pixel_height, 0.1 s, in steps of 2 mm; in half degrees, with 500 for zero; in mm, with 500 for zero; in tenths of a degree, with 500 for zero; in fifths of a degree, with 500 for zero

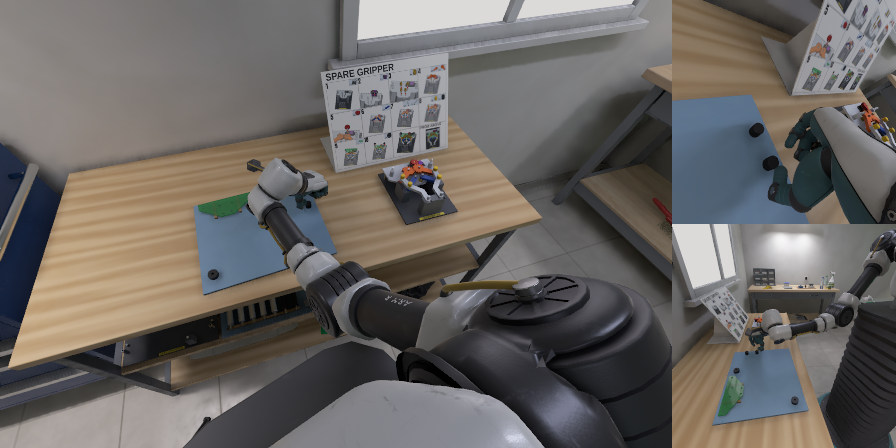R -74 655 572, 3 100 3, 51 -4 86, 14, tips 17 26 106, 17 67 108, 6 43 74, -10 40 66, -22 39 60. Base. Head -31 53. Camera 1494, 0 80 59, 100 -1 0

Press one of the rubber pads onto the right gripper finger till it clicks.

R307199419500500501501t500500500i500500500m500500500r500501500l500500500 B500500500 E500500
